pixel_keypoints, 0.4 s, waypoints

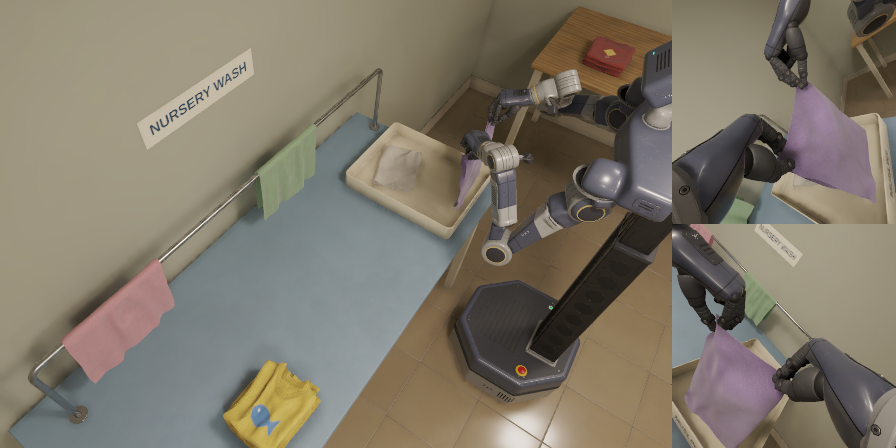R 520 -338 1592, -31 53 78, -92 -36 -12, 0, tips 15 43 125, 24 48 125, 7 53 127, -10 43 56, -22 41 51. L 428 -223 1541, -18 29 94, 0 95 -30, 0, tips 16 -37 125, 27 -52 126, 7 -51 126, -10 -43 56, -22 -42 51. Base. Camera 2218, 3 -61 -79

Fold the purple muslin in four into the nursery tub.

R688299492669343493664339493t502516494i498494498m498490495r500500500l500500500 L662367489644396491643388491t501482493i495513495m499508496r500500500l500500500 B500500500
